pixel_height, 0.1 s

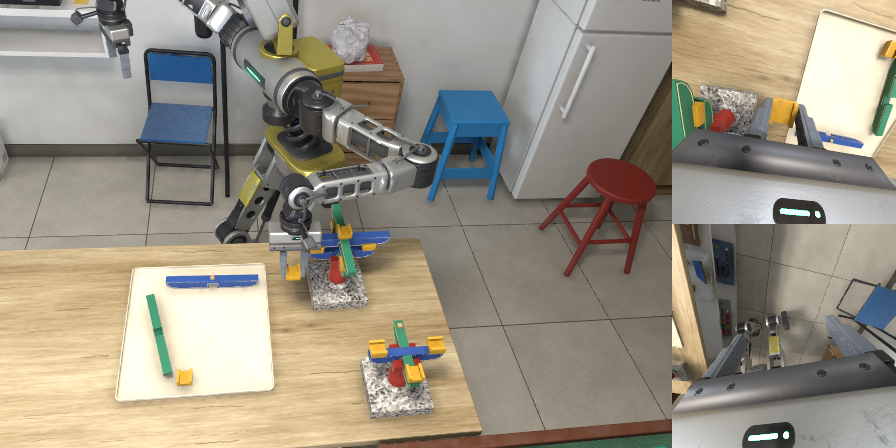R -506 861 1480, 0 100 0, -54 0 84, 110. L 4 1014 905, 2 99 -17, -99 0 -13, 32. Base. Camera 1204, 7 69 72, 100 -10 0

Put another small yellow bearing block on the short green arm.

R118062343 L312278199499499499468 B500500500
